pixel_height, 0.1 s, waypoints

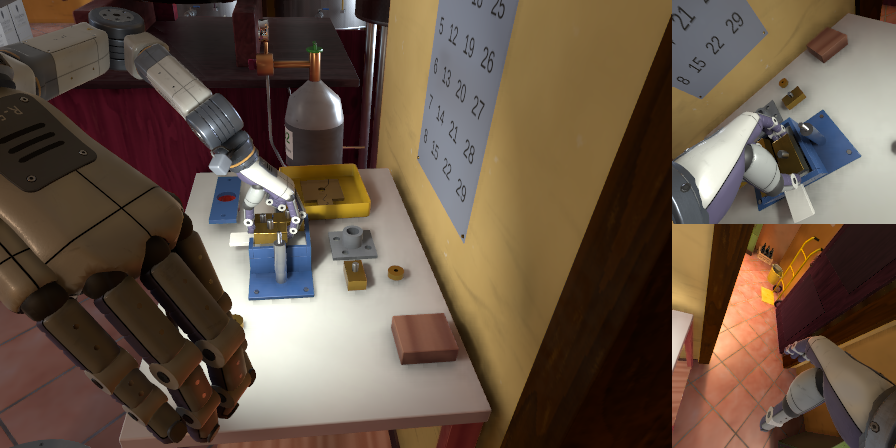R -101 200 178, 0 100 0, 92 0 -38, 96, tips 15 -12 123, 21 106 124, 4 106 125, -13 107 122, -28 104 102. L -108 506 730, -11 99 -2, -99 -11 -10, 55, tips 14 -12 124, 23 -82 125, 6 -82 125, -10 -43 56, -22 -42 51. Base. Camera 598, 2 56 83, 100 -3 0

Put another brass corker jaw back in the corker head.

R139339399 L270232083500499502486t503460489i498521497m499520495r500500500l500500500 B500500500
